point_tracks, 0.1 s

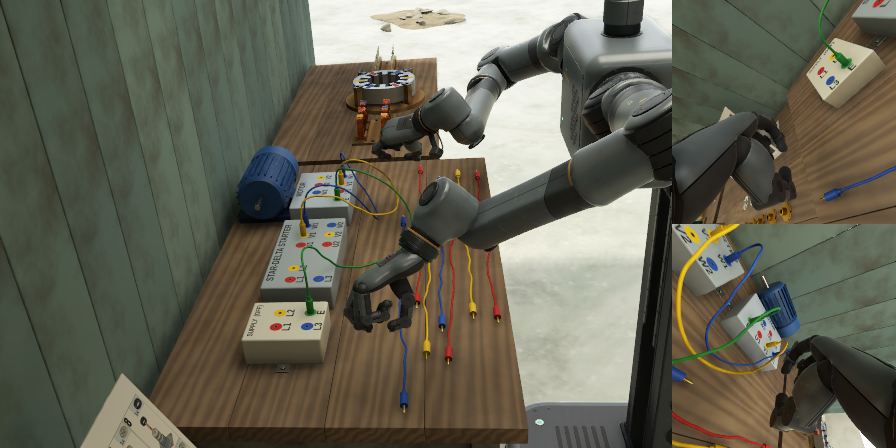R 144 -155 1719, 9 47 88, -96 -19 20, 16, tips 17 24 107, 26 68 109, 6 44 75, -13 40 66. L 69 169 1150, 4 99 11, 100 -5 7, 10, tips 17 -28 108, 26 -65 109, 6 -44 75, -13 -40 67. Base. Camera 814, -10 -88 -47
0: (396.1, 125.8, 1.614)
1: (404.7, 157.5, 1.716)
2: (389.7, 154.9, 1.723)
3: (0.017, 0.024, 0.107)
4: (0.026, 0.068, 0.109)
5: (0.006, 0.044, 0.075)
6: (-0.013, 0.040, 0.066)
10: (376.8, 255.3, 1.137)
11: (389.3, 331.1, 1.151)
12: (370.0, 332.3, 1.149)
13: (0.017, -0.028, 0.108)
14: (0.026, -0.065, 0.109)
15: (0.006, -0.044, 0.075)
16: (-0.013, -0.040, 0.067)
base: (0.000, 0.000, 0.000)

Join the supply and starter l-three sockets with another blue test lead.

0: (398.8, 141.0, 1.615)
1: (407.1, 166.8, 1.723)
2: (392.0, 164.1, 1.729)
3: (0.017, 0.024, 0.108)
4: (0.026, 0.069, 0.109)
5: (0.006, 0.044, 0.074)
6: (-0.013, 0.041, 0.066)
10: (385.0, 268.7, 1.147)
11: (396.6, 345.7, 1.149)
12: (377.5, 346.5, 1.147)
14: (0.025, -0.065, 0.109)
16: (-0.013, -0.040, 0.066)
